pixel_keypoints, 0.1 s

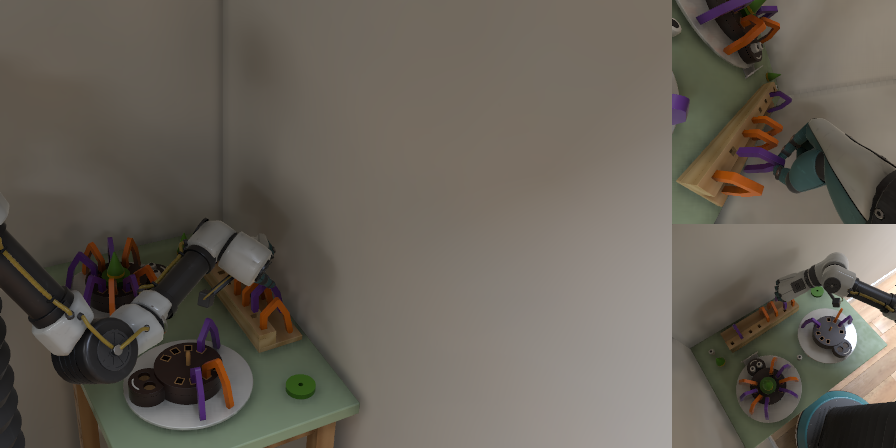R -134 107 1726, 43 49 76, -51 -56 65, 0, tips 15 36 124, 16 56 126, 6 45 62, -10 43 55, -22 41 51. Base. Camera 1156, 7 -84 -54

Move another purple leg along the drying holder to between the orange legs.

R398543502433589502428580502t501510497i502489496r500500500l500500500 B500500500
